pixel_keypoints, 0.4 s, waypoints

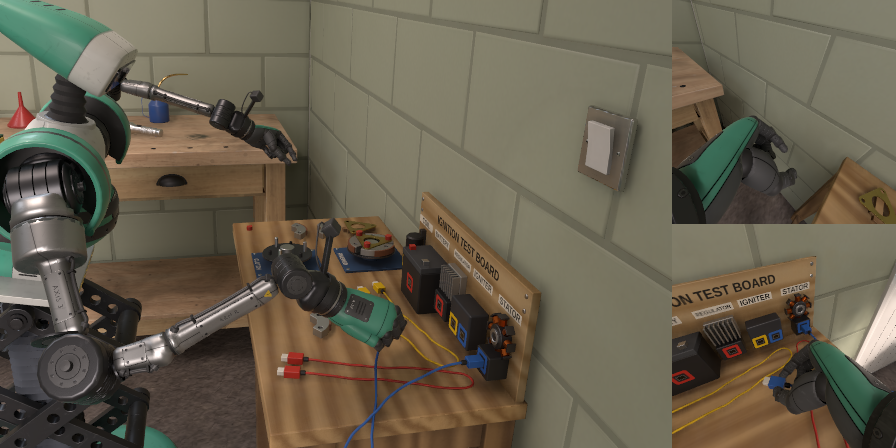R 86 176 1061, 28 47 84, 89 19 -41, 4, tips 15 35 124, 15 62 125, 7 44 66, -10 41 59, -21 40 53. L -125 -179 1721, 65 76 6, -31 33 -89, 15, tips 14 -26 124, 15 -68 125, 7 -43 74, -10 -41 66, -22 -39 60. Base. Camera 598, 3 -93 -36

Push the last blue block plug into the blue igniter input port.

R542604500571649484579656480t503524490i505475490m500501497r500501498l500502498 L425352500451405498457399502t499500500i500500500m500500500r500500500l500500500 B500500500
